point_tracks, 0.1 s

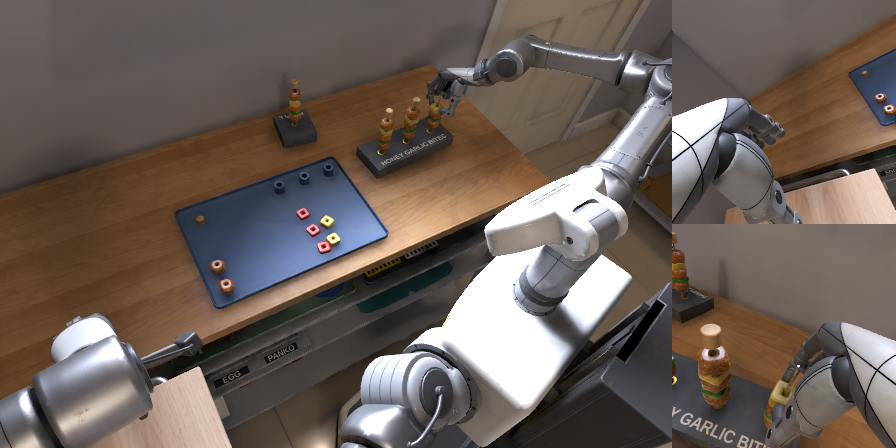R 267 -308 1304, -35 69 63, -53 -70 48, 15, tips 16 29 122, 18 72 124, 7 48 71, -11 45 63. L -280 190 637, -6 59 80, 69 61 -39, 104, tips 9 10 133, 25 -112 135, 6 -113 135, -11 -113 131. Camera 967, 6 -59 -80
0: (458.4, 66.9, 1.228)
1: (439.5, 111.1, 1.295)
2: (431.4, 103.5, 1.312)
3: (0.016, 0.029, 0.122)
4: (0.018, 0.072, 0.124)
5: (0.007, 0.048, 0.071)
6: (-0.011, 0.045, 0.063)
10: (87.9, 330.9, 0.540)
11: (145.0, 405.3, 0.612)
12: (95.9, 335.9, 0.661)
13: (0.009, 0.010, 0.133)
14: (0.025, -0.112, 0.135)
15: (0.006, -0.113, 0.135)
16: (-0.011, -0.113, 0.131)

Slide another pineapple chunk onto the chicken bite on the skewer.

0: (461.0, 59.0, 1.210)
1: (442.5, 105.1, 1.275)
2: (432.5, 95.8, 1.295)
3: (0.015, 0.024, 0.122)
4: (0.017, 0.077, 0.124)
5: (0.007, 0.047, 0.075)
6: (-0.011, 0.044, 0.067)
10: (87.9, 330.8, 0.540)
11: (145.0, 405.2, 0.612)
12: (96.0, 335.9, 0.661)
